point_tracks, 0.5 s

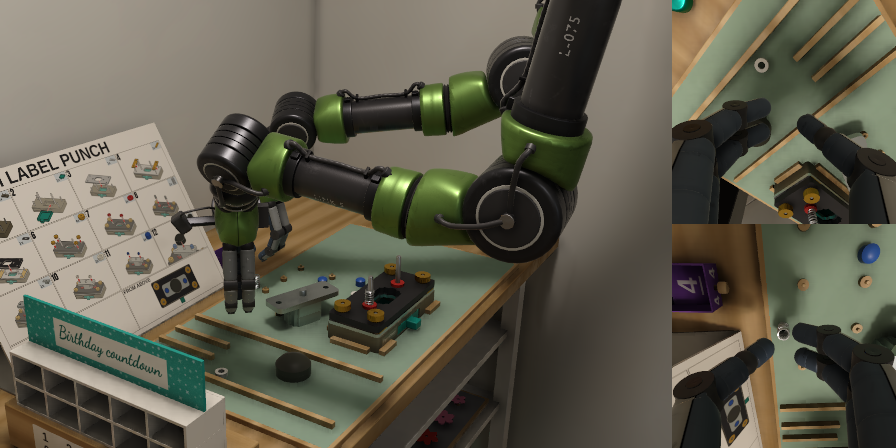R -128 39 1379, -2 93 37, 88 19 -44, 15, tips 0 -17 145, 12 15 146, -12 16 146. L -133 98 1139, -2 93 37, -15 -37 92, 21, tips 0 20 146, 12 -19 147, -12 -19 147. Base. Camera 630, 2 -93 -37
0: (256.7, 178.3, 1.335)
1: (249.2, 244.5, 1.387)
2: (266.8, 248.9, 1.371)
3: (0.000, -0.017, 0.145)
4: (0.012, 0.015, 0.146)
5: (-0.012, 0.016, 0.146)
10: (235.7, 213.0, 1.095)
11: (237.4, 287.9, 1.159)
12: (238.6, 301.3, 1.120)
13: (0.000, 0.020, 0.146)
14: (0.012, -0.019, 0.147)
15: (-0.012, -0.019, 0.147)
base: (0.000, 0.000, 0.000)

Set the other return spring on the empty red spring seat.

0: (251.3, 186.4, 1.334)
1: (243.4, 252.4, 1.386)
2: (261.7, 256.6, 1.372)
3: (0.000, -0.017, 0.146)
4: (0.012, 0.016, 0.146)
5: (-0.012, 0.016, 0.147)
10: (236.0, 215.3, 1.097)
11: (237.4, 290.1, 1.160)
12: (238.6, 303.6, 1.121)
